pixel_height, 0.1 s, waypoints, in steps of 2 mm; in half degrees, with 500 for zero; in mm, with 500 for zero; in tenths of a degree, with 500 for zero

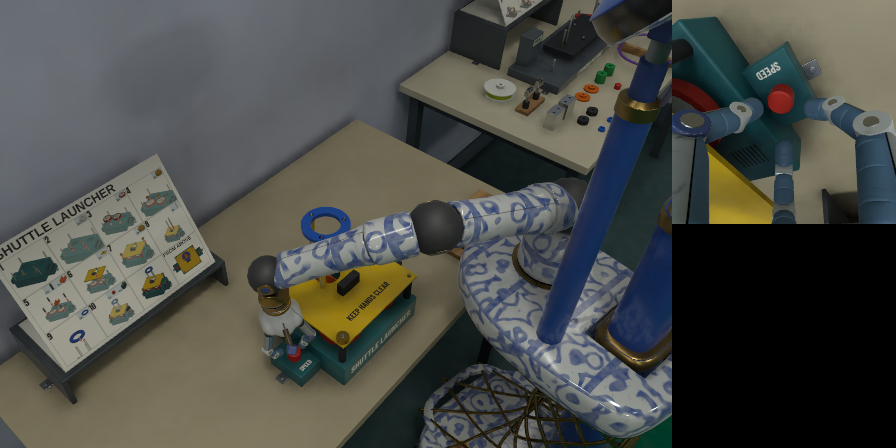R -103 1167 826, 11 99 10, -98 8 20, 42, tips 0 -29 147, 25 14 146, -26 15 146. Base. Camera 2022, 0 70 71, 100 0 0

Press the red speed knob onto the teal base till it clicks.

R284331453503500497501t500500500i500500500m501500500 B500500500
